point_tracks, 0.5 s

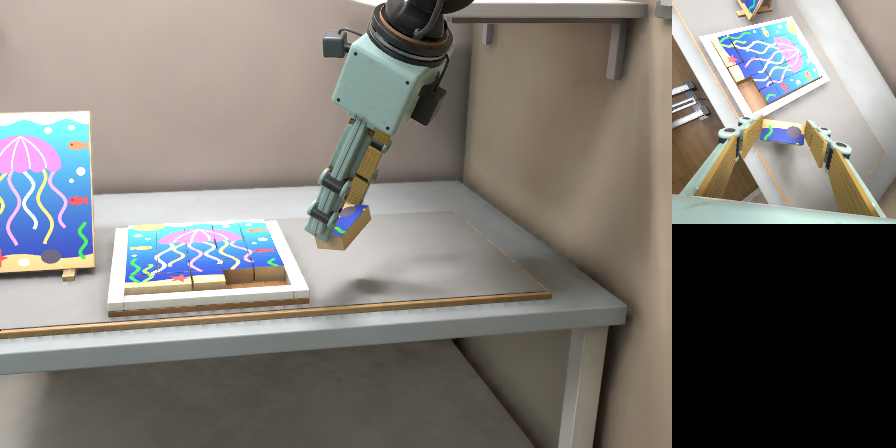R 4 -25 1033, -30 71 64, 45 -49 75, 79. Base. Camera 1164, 2 -95 -31
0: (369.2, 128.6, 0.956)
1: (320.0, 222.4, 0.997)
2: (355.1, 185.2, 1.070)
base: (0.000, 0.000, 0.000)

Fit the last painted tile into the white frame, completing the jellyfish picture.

0: (318.8, 114.1, 0.960)
1: (293.3, 220.5, 0.970)
2: (277.6, 186.3, 1.044)
